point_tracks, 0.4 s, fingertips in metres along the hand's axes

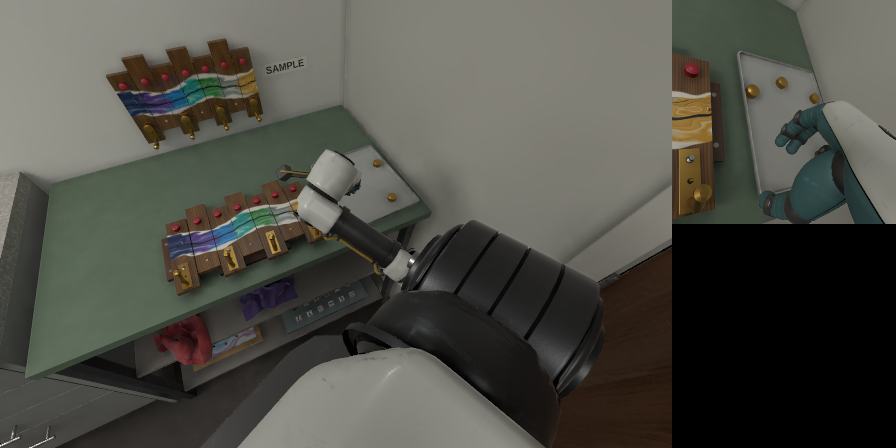R 4 -59 736, 3 59 81, 16 -80 57, 48, tips 16 15 125, 24 78 125, 7 78 125, -10 40 65, -21 39 59. Base. Head -48 54. Camera 685, 0 -59 -81
0: (335.0, 163.9, 0.639)
1: (334.4, 210.1, 0.717)
2: (338.7, 189.6, 0.756)
3 thumb: (0.016, 0.015, 0.125)
4 index: (0.024, 0.078, 0.125)
5 middle: (0.007, 0.078, 0.125)
6 ring: (-0.010, 0.040, 0.065)
7 little: (-0.021, 0.039, 0.059)
base: (0.000, 0.000, 0.000)
head: (-0.830, 0.941)

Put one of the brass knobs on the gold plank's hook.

0: (364.9, 157.3, 0.693)
1: (359.3, 201.0, 0.770)
2: (369.6, 184.3, 0.805)
3 thumb: (0.015, 0.016, 0.125)
6 ring: (-0.010, 0.040, 0.066)
7 little: (-0.021, 0.040, 0.059)
